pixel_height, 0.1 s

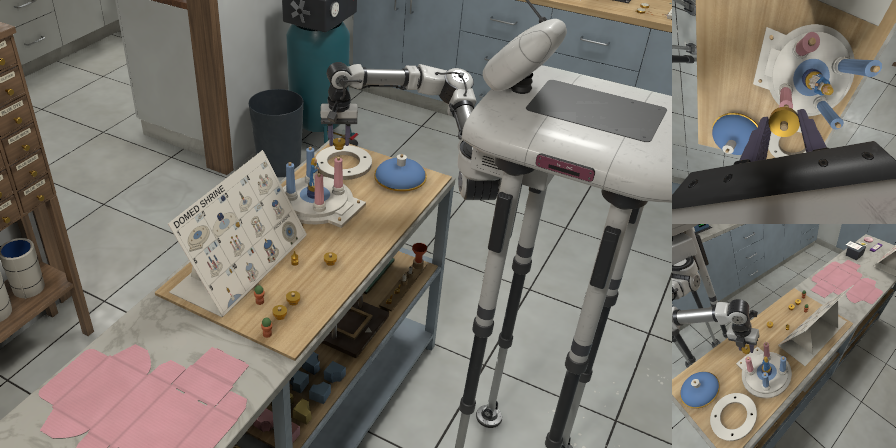R 14 1237 2022, 1 100 -1, -100 1 1, 38. Base. Camera 1477, 0 61 79, 100 0 0

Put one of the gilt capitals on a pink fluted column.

R338142230501500500462 B500500500
